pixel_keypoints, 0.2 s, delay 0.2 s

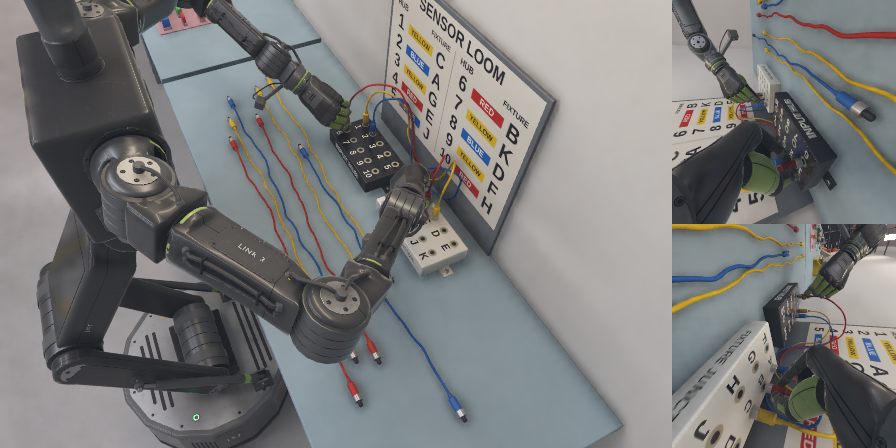R 191 -60 1089, 67 15 73, -42 -73 54, 1, tips 18 35 124, 16 57 126, 7 45 63, -11 43 56, -22 42 51. L 23 -249 1233, 65 13 75, -42 -75 50, 1, tips 19 -36 124, 17 -58 126, 7 -45 63, -10 -43 56, -22 -42 51. Base. Camera 896, 0 -61 -79

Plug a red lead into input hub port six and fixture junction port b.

R556450510589471511586464508t504528487i506469484m500500500r500500500l500500501 L474329515506348513508353516t504471487i506531484m500500500r500500500l500500500 B500500500
